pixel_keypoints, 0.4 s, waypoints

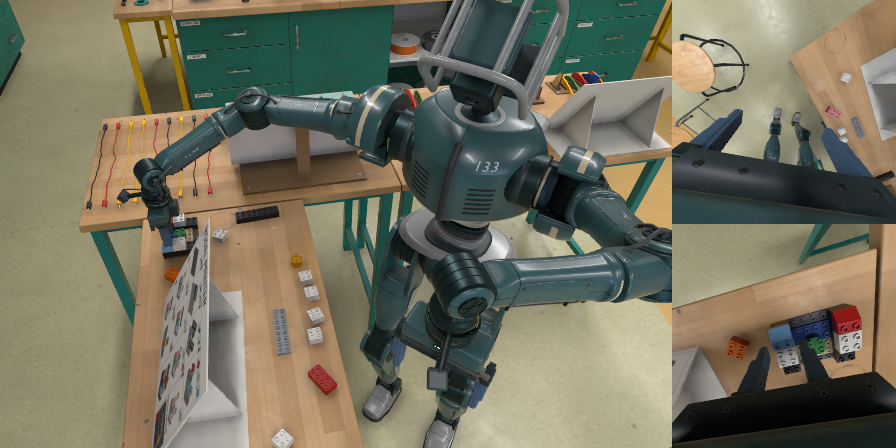R -449 31 1370, -1 73 69, -18 -68 71, 41. L 145 222 744, -1 72 69, -84 -39 39, 110. Base. Camera 1044, 1 -72 -69

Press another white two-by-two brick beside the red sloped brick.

R352449515357512513365486517 L612654500 B500500500
